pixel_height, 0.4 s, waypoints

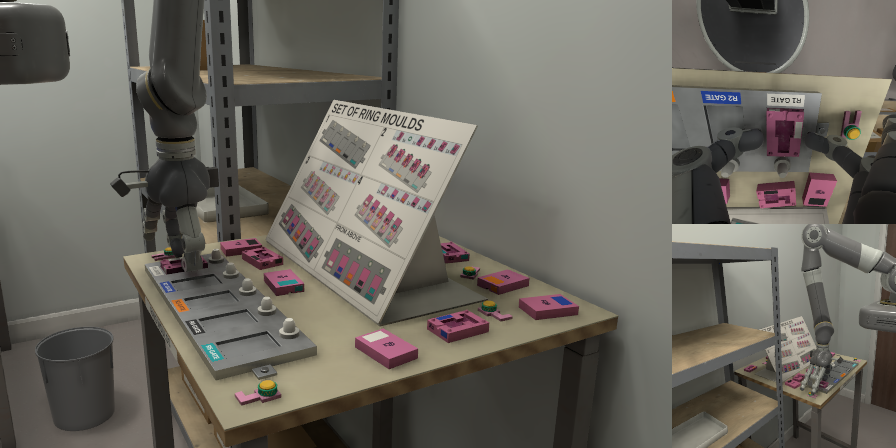R -254 352 976, -1 100 3, -46 -3 89, 50, tips 0 -38 159, 30 124 157, 0 36 161, -30 122 159. Base. Camera 376, 0 28 96, 100 0 0

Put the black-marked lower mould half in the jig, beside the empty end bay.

R182251040500500500499t500500499i500500500m500500500r500503497 B500500500
